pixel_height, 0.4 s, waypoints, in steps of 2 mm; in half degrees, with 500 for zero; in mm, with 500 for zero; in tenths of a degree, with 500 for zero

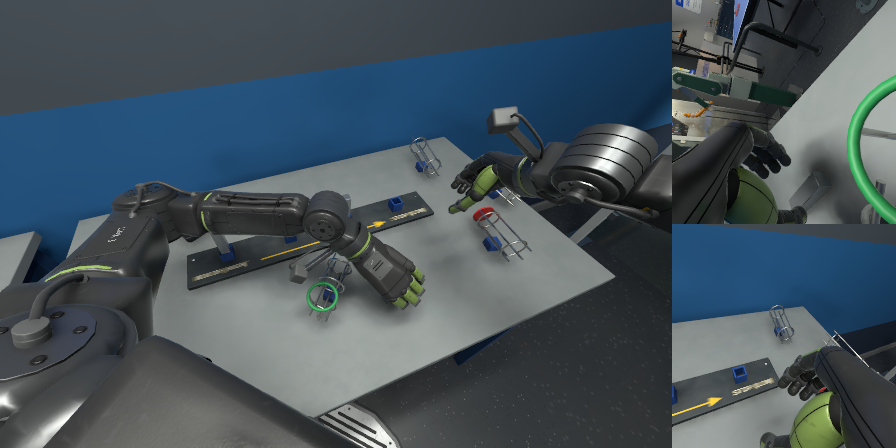R 227 336 364, -39 90 17, 39 -1 92, 50, tips 15 14 124, 21 80 126, 4 79 125, -12 80 121, -28 82 109. L 114 483 253, 38 87 30, -63 0 78, 45, tips 15 -16 124, 21 -76 125, 4 -77 125, -12 -77 121, -28 -79 109. Base. Camera 1387, 0 75 66, 100 0 0

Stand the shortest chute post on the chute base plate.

R457195525500500500501t500500500m500501501r500500500l500500500 L391287450500500500499t500498500i500501500m500502500r500500500l500501500 B500500500
